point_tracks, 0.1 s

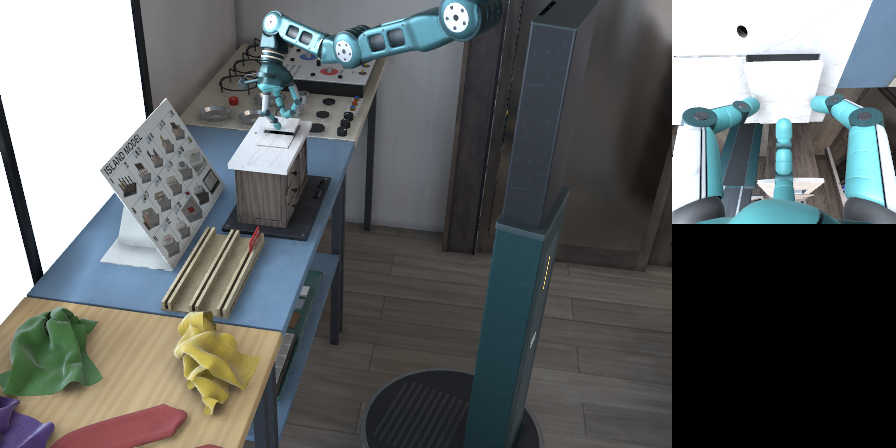R -130 -290 2079, 28 83 49, 64 -54 54, 41, tips 0 -41 151, 38 22 152, 1 -1 139. Base. Camera 1120, 1 -84 -54
0: (272.8, 75.5, 2.021)
1: (279.4, 121.5, 2.063)
2: (294.6, 110.9, 2.096)
3: (0.000, -0.041, 0.151)
4: (0.038, 0.022, 0.152)
5: (0.001, -0.001, 0.139)
base: (0.000, 0.000, 0.000)

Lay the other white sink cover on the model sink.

0: (272.9, 76.6, 2.024)
1: (281.3, 121.2, 2.069)
2: (292.8, 113.4, 2.095)
3: (0.000, -0.014, 0.142)
4: (0.004, 0.002, 0.138)
